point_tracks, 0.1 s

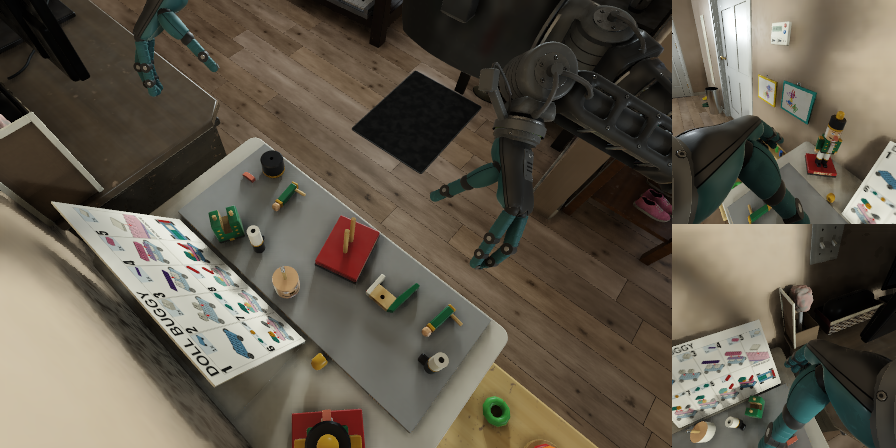R -267 -254 669, 33 81 48, -94 29 17, 96, tips 15 -12 123, 21 106 124, 4 106 125, -13 107 122. L 175 4 557, -60 59 54, -38 -81 45, 96, tips 15 12 123, 21 -106 124, 4 -106 125, -13 -107 122. Base. Camera 817, 2 -48 -88
0: (141.0, 0.6, 0.611)
1: (210.6, 64.0, 0.659)
2: (151.8, 87.6, 0.679)
3: (0.015, -0.012, 0.123)
4: (0.021, 0.106, 0.124)
5: (0.004, 0.106, 0.125)
6: (-0.013, 0.107, 0.122)
10: (529.8, 170.9, 0.491)
11: (436.8, 194.5, 0.583)
12: (478.9, 260.1, 0.531)
13: (0.015, 0.012, 0.123)
14: (0.021, -0.106, 0.124)
15: (0.004, -0.106, 0.125)
16: (-0.013, -0.107, 0.122)
base: (0.000, 0.000, 0.000)

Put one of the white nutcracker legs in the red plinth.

0: (140.9, 0.3, 0.611)
1: (210.5, 63.8, 0.659)
2: (151.7, 87.4, 0.679)
10: (529.5, 170.6, 0.492)
11: (436.5, 194.2, 0.583)
12: (478.6, 259.7, 0.531)
base: (0.051, 0.000, 0.002)
